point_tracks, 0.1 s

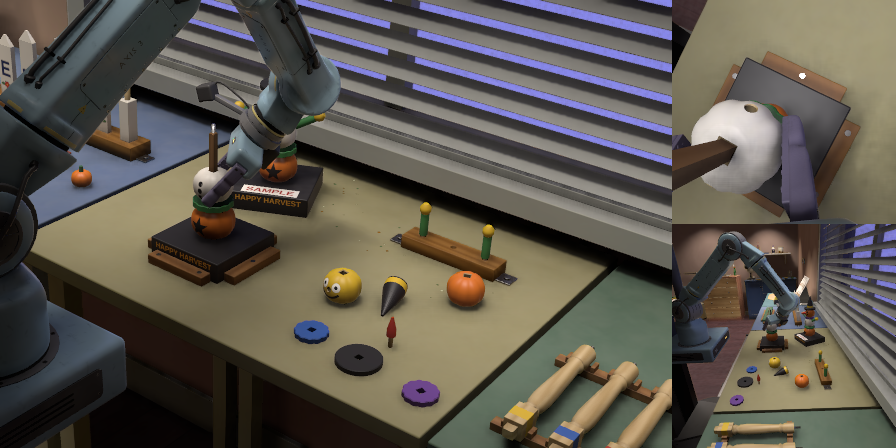R -176 -71 1633, -68 65 33, -1 -46 89, 69. Camera 817, 5 -88 -46
0: (269.1, 118.3, 1.594)
1: (212.0, 187.8, 1.594)
2: (217.0, 161.9, 1.673)

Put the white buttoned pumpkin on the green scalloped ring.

0: (271.9, 114.7, 1.593)
1: (214.7, 184.2, 1.593)
2: (219.6, 158.5, 1.672)
